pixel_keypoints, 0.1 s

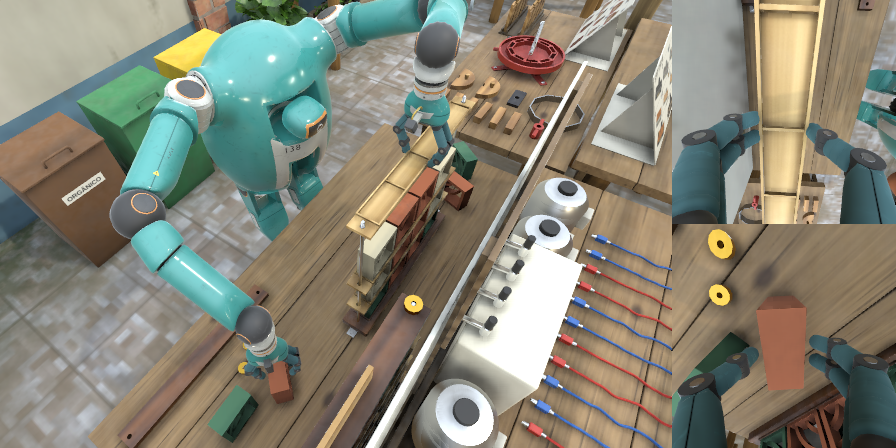R -142 351 931, 8 66 75, 97 -24 11, 56, tips 0 -37 146, 12 36 147, -12 36 147. L 180 -154 837, 4 63 78, -81 -43 39, 48, tips 0 32 145, 12 -33 146, -12 -33 147. Base. Camera 1049, -3 -60 -80

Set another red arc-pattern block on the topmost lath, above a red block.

R430685500424724500457709500t500500500i500500500m500500500 L588333521570396515591409523t500476493i500519496m500519496 B500500500
